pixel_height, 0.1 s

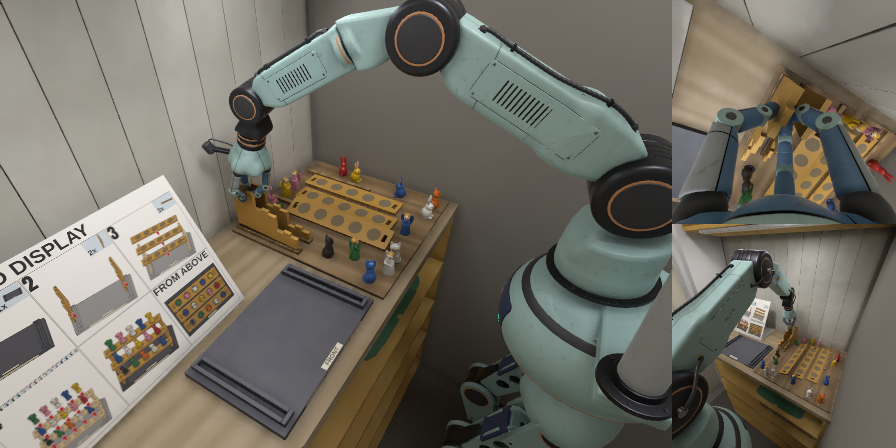R -214 518 768, -22 97 14, 53 0 85, 3, tips 0 -14 146, 5 5 145, -5 5 144. Base. Camera 643, 0 62 78, 100 0 0

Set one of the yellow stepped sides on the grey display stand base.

R252196139500500500521t500525485i473482475m526483477 B500500500
